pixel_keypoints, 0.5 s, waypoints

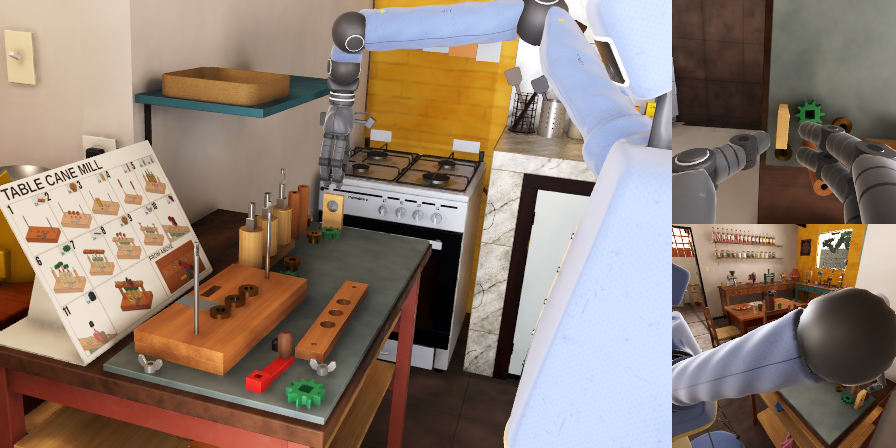R 1 -116 1686, -7 95 31, -30 28 -91, 30, tips 0 -27 177, 15 25 178, -15 25 178. Base. Camera 573, 6 -95 -32

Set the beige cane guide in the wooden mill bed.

R501384510502450512495458508t500500500i500500501m500500500 B500500500
